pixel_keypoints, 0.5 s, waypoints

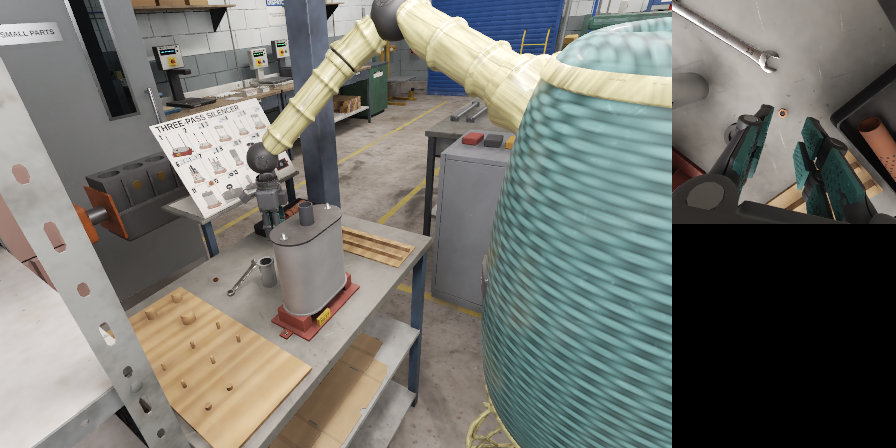R -182 21 1088, 8 87 48, 7 -49 87, 34. Base. Camera 627, -7 -87 -49

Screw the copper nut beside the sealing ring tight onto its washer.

R434463506439523507443509506 B500500500
